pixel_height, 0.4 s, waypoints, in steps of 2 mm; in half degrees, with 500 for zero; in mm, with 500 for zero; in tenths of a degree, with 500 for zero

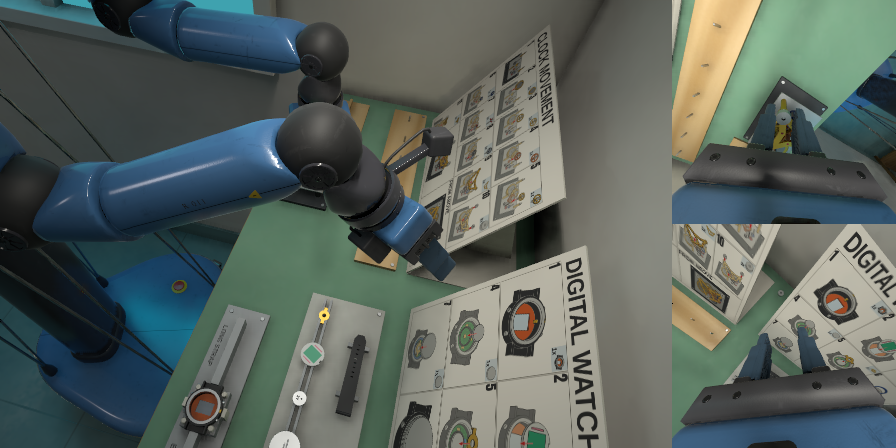R 136 442 275, 61 79 0, 50 -39 -77, 38. L -1 565 541, 0 100 0, -99 0 -15, 26. Base. Camera 1520, 4 81 59, 100 -5 0

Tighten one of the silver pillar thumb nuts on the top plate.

L318163478500488500474 B500500500
